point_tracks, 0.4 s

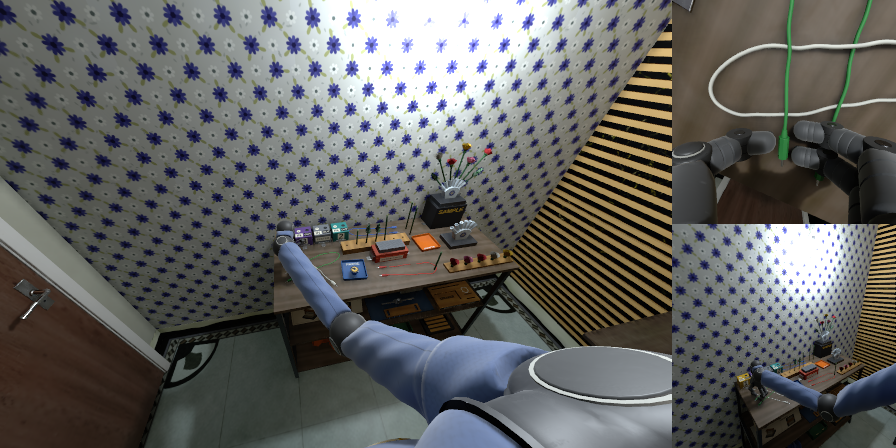R -221 228 1137, 0 78 62, 62 49 -62, 17, tips 0 -20 159, 15 19 160, -15 19 160. Base. Head -20 38. Camera 897, 0 -78 -62
0: (288.5, 251.2, 1.063)
1: (289.8, 265.7, 1.149)
2: (293.4, 270.2, 1.126)
3: (0.000, -0.020, 0.159)
4: (0.015, 0.019, 0.160)
5: (-0.015, 0.019, 0.160)
base: (0.000, 0.000, 0.000)
head: (-0.352, 0.666)

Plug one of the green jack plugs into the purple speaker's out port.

0: (288.6, 251.9, 1.065)
1: (289.8, 266.3, 1.151)
2: (293.4, 270.7, 1.128)
3: (0.000, -0.020, 0.158)
